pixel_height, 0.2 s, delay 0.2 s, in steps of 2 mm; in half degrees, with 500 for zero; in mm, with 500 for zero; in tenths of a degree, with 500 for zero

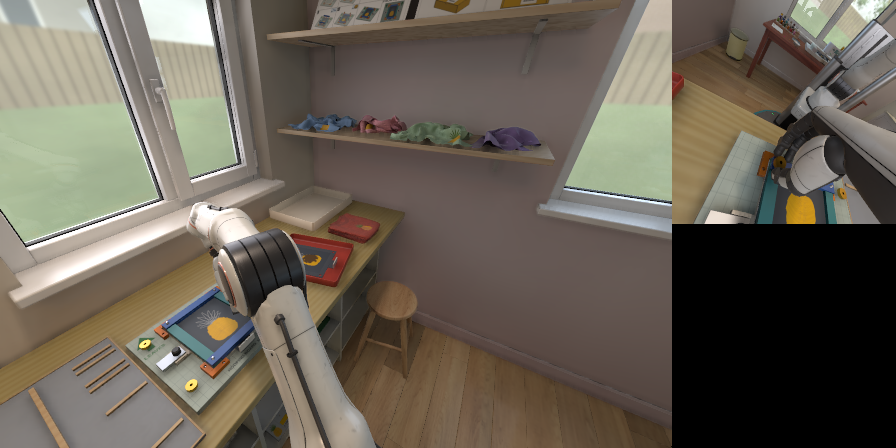R -228 584 533, 1 100 -1, 75 -1 -66, 19, tips 21 47 177, 34 87 178, 8 88 177, -15 61 80, -31 59 73. Base. Camera 1452, 0 49 87, 100 0 0

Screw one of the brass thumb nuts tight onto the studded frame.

R256309434500439501512t500493500i500506500m500506500r500497504l501498503 B500500500
